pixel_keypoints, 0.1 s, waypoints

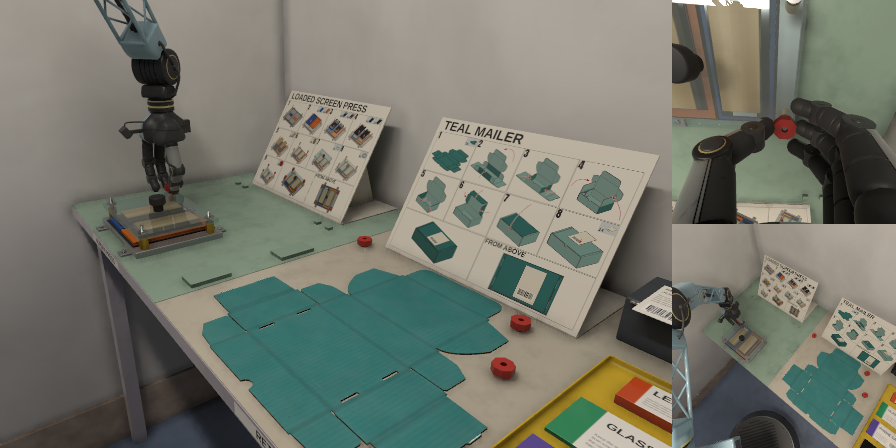R -414 -102 1236, -1 93 37, -62 -30 72, 24, tips 0 -23 175, 30 16 176, 0 24 178, -30 16 176. Base. Camera 435, 1 -93 -37

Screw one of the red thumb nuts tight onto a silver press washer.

R328365501336438505331434497t500529487i500490496m500479493r500489496 B500500500
